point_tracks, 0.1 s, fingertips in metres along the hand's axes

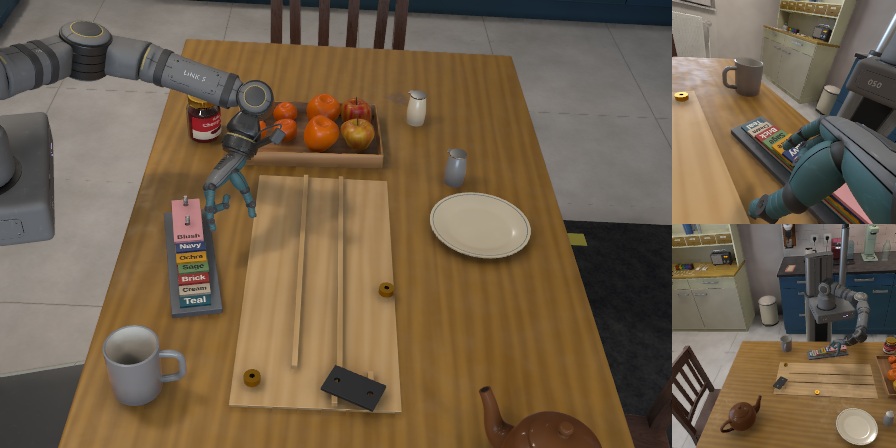R -184 -10 1465, 23 95 20, -85 30 -44, 44, tips 13 1 105, 13 78 106, 5 37 62. Base. Camera 1027, 5 -76 -64
0: (213.6, 151.7, 1.441)
1: (247.1, 212.2, 1.479)
2: (214.4, 222.8, 1.451)
3 thumb: (0.013, 0.001, 0.105)
4 index: (0.013, 0.078, 0.106)
5 middle: (0.005, 0.037, 0.062)
base: (0.000, 0.000, 0.000)

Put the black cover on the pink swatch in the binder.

0: (236.3, 171.0, 1.411)
1: (276.5, 225.7, 1.461)
2: (249.4, 242.2, 1.423)
5 middle: (0.005, 0.037, 0.063)
